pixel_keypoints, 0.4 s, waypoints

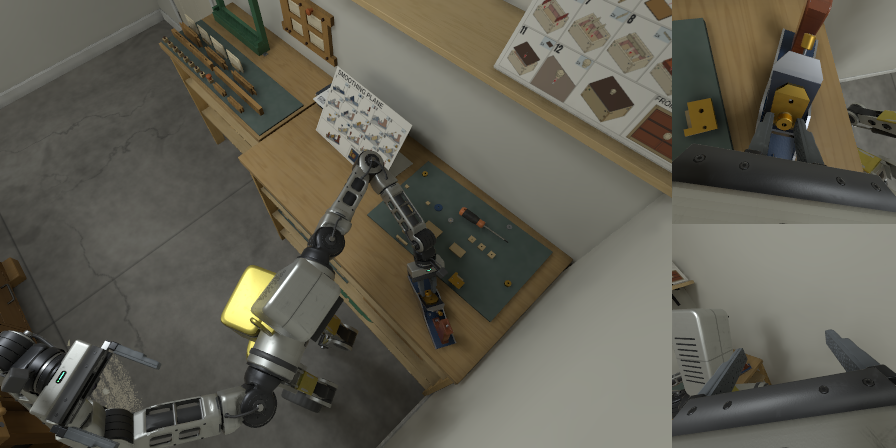R -321 280 601, 93 36 1, -31 82 -48, 110. L 309 224 1287, 19 83 52, -96 28 -10, 29. Base. Camera 1321, -7 -46 -88

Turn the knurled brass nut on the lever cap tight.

R225724500 L593551510588603488593591514 B500500500
